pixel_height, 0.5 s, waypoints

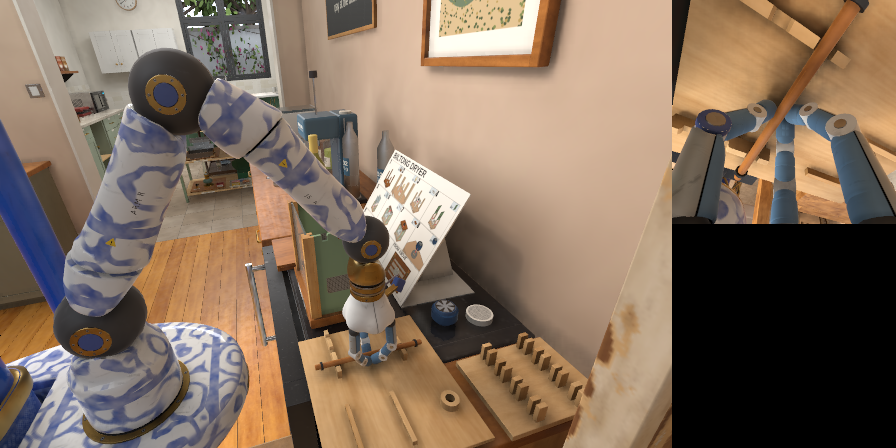R 32 510 473, 1 100 0, 26 0 -97, 6, tips 0 -16 147, 7 5 146, -6 5 146. Base. Camera 539, -3 44 90, 100 6 0

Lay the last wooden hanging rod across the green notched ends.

R368339068500500500494t500506497i495496497m505496497 B500500500
